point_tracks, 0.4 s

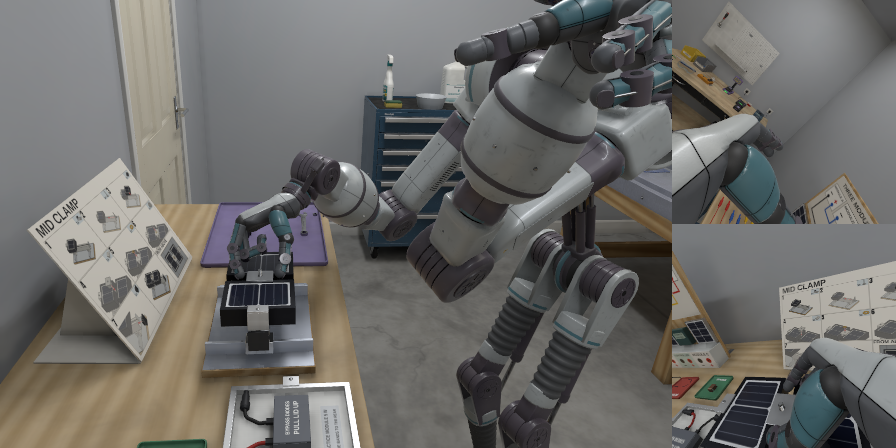R -148 87 991, 4 93 -37, -100 1 -9, 36, tips 21 19 153, 22 96 155, 9 56 79. L 156 -130 404, -88 36 -31, -44 -35 83, 119, tips 21 14 152, 30 -130 154, 6 -130 154. Base. Camera 612, 3 -92 -39
0: (259.1, 210.9, 1.036)
1: (273.1, 267.9, 0.994)
2: (243.7, 268.4, 0.989)
3: (0.021, 0.019, 0.153)
4: (0.022, 0.096, 0.155)
5: (0.009, 0.056, 0.079)
10: (639.7, 21.7, 0.442)
11: (475.0, 51.0, 0.461)
12: (612.0, 66.7, 0.347)
13: (0.021, 0.014, 0.152)
14: (0.030, -0.130, 0.154)
15: (0.006, -0.130, 0.154)
base: (0.000, 0.000, 0.000)

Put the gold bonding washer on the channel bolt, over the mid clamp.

0: (259.2, 195.7, 1.034)
1: (273.1, 252.0, 0.992)
2: (243.9, 252.5, 0.987)
5: (0.009, 0.054, 0.090)
10: (639.8, 21.5, 0.442)
11: (475.1, 50.8, 0.461)
12: (612.0, 66.4, 0.347)
13: (0.021, 0.013, 0.152)
